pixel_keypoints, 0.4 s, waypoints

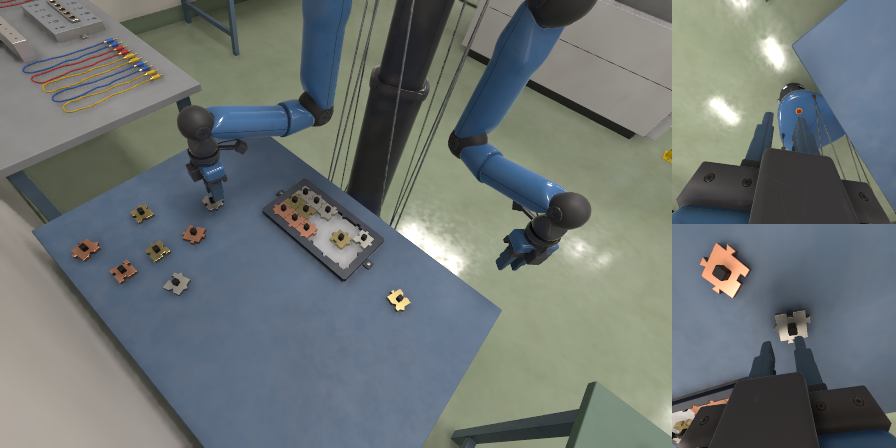R -322 -86 904, -11 57 81, -61 -68 40, 28. L 435 100 859, -12 57 81, -99 -4 -12, 28. Base. Camera 791, 12 -57 -81

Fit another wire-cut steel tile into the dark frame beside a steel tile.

R365405511378461510370444510 L698520500 B500500500
